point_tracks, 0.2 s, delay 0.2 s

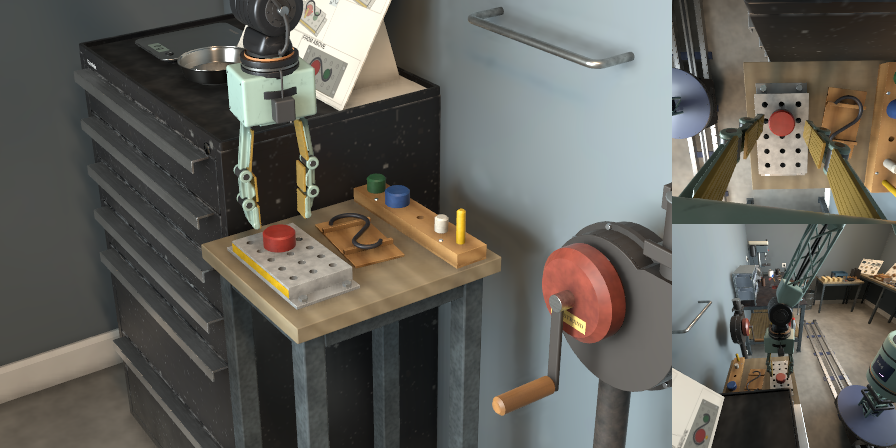R -93 -28 1819, 3 89 46, 92 -21 33, 74. Camera 858, -3 -89 -45
0: (273.7, 137.5, 1.764)
1: (250.7, 211.5, 1.804)
2: (304.8, 199.8, 1.835)

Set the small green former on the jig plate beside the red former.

0: (306.1, 107.2, 1.799)
1: (285.4, 178.1, 1.846)
2: (330.1, 168.9, 1.872)
